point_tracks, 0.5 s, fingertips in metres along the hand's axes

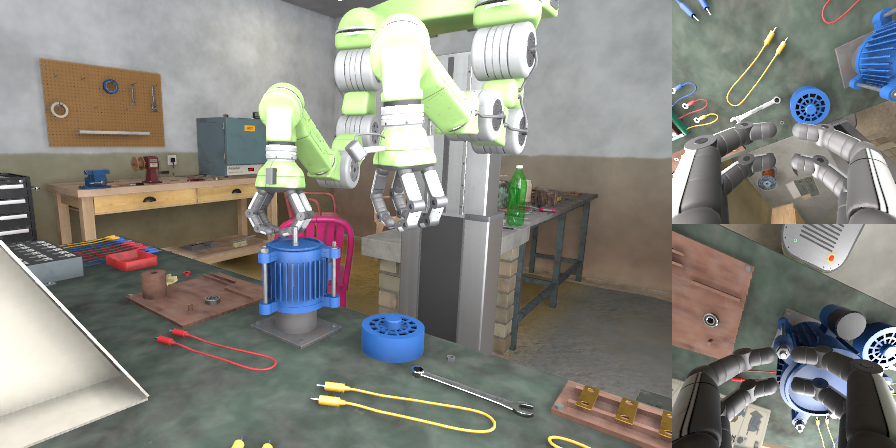R -112 25 865, -3 99 10, 95 6 -29, 15, tips 18 -16 131, 18 15 130, -18 15 131, -18 -15 130. L 105 7 650, 7 97 22, -41 -18 89, 15, tips 18 15 131, 18 -15 130, -18 -16 131, -18 16 131. Base. Camera 356, 1 -98 -18
0: (279.8, 174.9, 0.853)
1: (270.8, 234.9, 0.870)
2: (286.7, 236.1, 0.860)
3 thumb: (0.018, -0.016, 0.131)
4 index: (0.018, 0.015, 0.130)
5 middle: (-0.018, 0.015, 0.131)
6 ring: (-0.018, -0.015, 0.130)
10: (402.6, 146.6, 0.623)
11: (399.1, 225.7, 0.665)
12: (412.1, 230.0, 0.634)
13 thumb: (0.018, 0.015, 0.131)
14 index: (0.018, -0.015, 0.130)
15 middle: (-0.018, -0.016, 0.131)
16 ring: (-0.018, 0.016, 0.131)
base: (0.000, 0.000, 0.000)

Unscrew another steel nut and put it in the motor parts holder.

0: (277.3, 174.6, 0.858)
1: (273.4, 232.2, 0.896)
2: (272.8, 235.7, 0.862)
6 ring: (-0.018, -0.014, 0.130)
10: (402.8, 146.7, 0.623)
11: (399.1, 225.9, 0.665)
12: (412.2, 230.2, 0.634)
14 index: (0.018, -0.015, 0.131)
15 middle: (-0.018, -0.015, 0.131)
16 ring: (-0.018, 0.015, 0.131)
